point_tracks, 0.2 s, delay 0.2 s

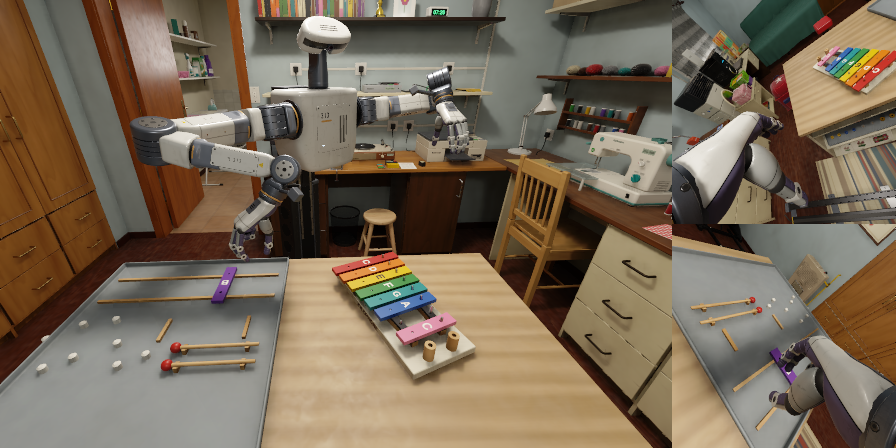R -203 73 762, 1 89 45, -87 23 -43, 38, tips 15 20 125, 23 73 125, 6 74 125, -10 40 66, -21 39 60. L 361 -260 1007, 1 89 45, -26 -43 86, 96, tips 15 12 123, 21 -106 124, 4 -106 125, -13 -107 122, -28 -104 102. Base. Camera 533, -1 -89 -45
0: (248.4, 208.3, 0.708)
1: (266.2, 248.7, 0.775)
2: (243.3, 254.8, 0.750)
3: (0.015, 0.020, 0.125)
4: (0.023, 0.073, 0.125)
5: (0.006, 0.074, 0.125)
6: (-0.010, 0.040, 0.066)
7: (-0.021, 0.039, 0.060)
10: (448.8, 106.9, 0.953)
11: (433.5, 141.7, 1.057)
12: (453.4, 149.1, 0.957)
13: (0.015, 0.012, 0.123)
14: (0.021, -0.106, 0.124)
15: (0.004, -0.106, 0.125)
16: (-0.013, -0.107, 0.122)
17: (-0.028, -0.104, 0.102)
base: (0.000, 0.000, 0.000)

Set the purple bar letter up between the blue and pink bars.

0: (219.3, 216.2, 0.712)
1: (239.4, 257.8, 0.770)
2: (215.5, 260.2, 0.760)
10: (448.8, 107.0, 0.953)
11: (433.6, 141.8, 1.057)
12: (453.5, 149.1, 0.957)
